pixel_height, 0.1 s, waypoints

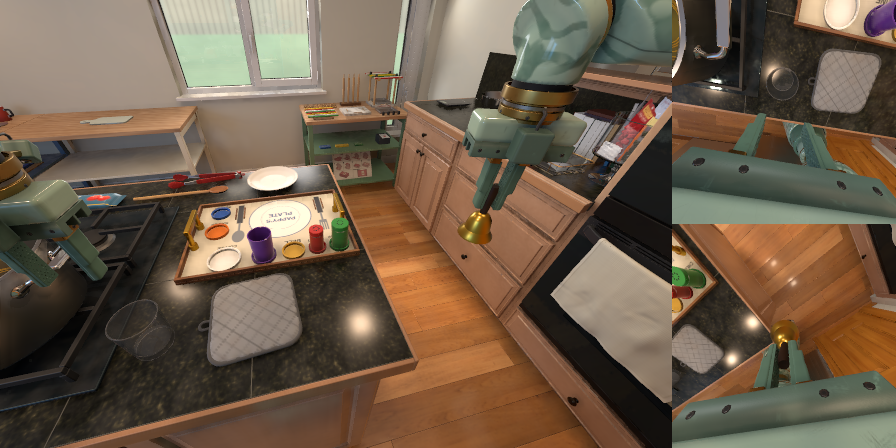R 229 206 312, 1 100 0, 98 -1 -18, 14. L -349 255 214, 1 100 0, 98 -1 18, 50. Base. Head -10 39. Camera 504, 0 63 78, 100 0 0

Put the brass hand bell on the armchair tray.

R489199298500499500486 L070271249500500500500 B497508529
